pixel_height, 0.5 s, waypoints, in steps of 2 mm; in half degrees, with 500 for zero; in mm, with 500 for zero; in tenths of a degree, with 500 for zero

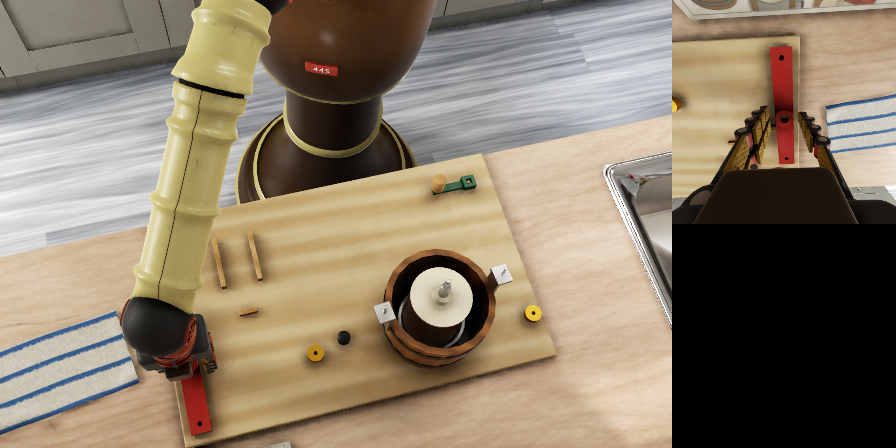R -182 1157 290, -2 100 8, -97 0 -24, 47. Base. Camera 2141, 3 91 41, 100 -4 0

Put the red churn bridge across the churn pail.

R187362485500500501460 B500500500
